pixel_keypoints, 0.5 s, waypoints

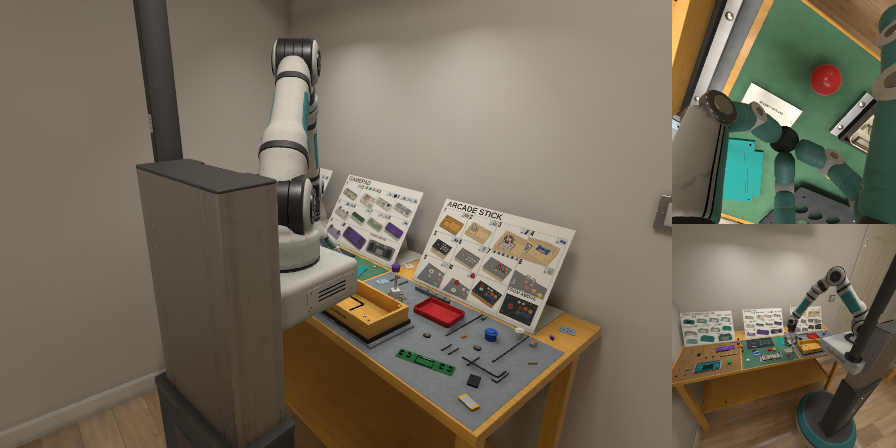R -78 128 1296, 0 95 31, -28 -30 91, 19, tips 0 -17 133, 102 -33 138, 10 14 134, -10 15 133, -102 -33 138. Base. Camera 1465, 1 -95 -31

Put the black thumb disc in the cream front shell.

R448506557450558561450554550t500502499i501499499m498498499r500497499l500500500 B500500500
